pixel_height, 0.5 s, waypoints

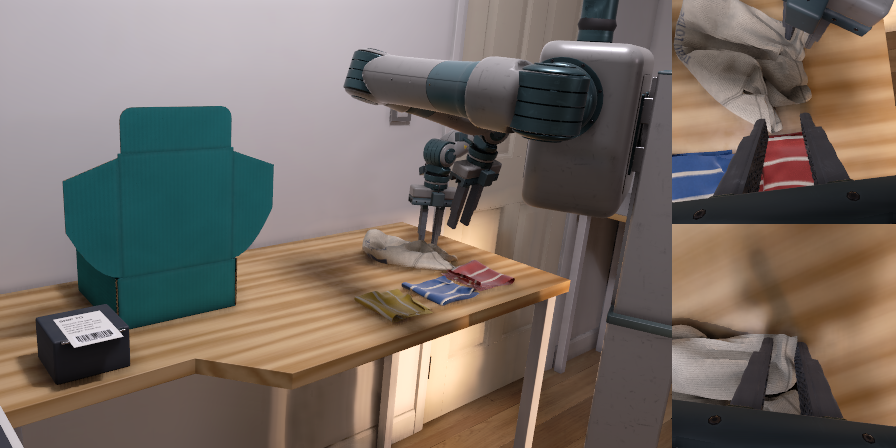R 283 533 1706, -4 100 -1, 99 4 13, 26. L 334 421 1565, -14 96 23, 78 -4 62, 38. Base. Camera 547, 2 27 96, 100 -6 0

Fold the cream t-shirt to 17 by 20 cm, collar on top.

R424246009500500500492 L458220126500500500500 B500500500
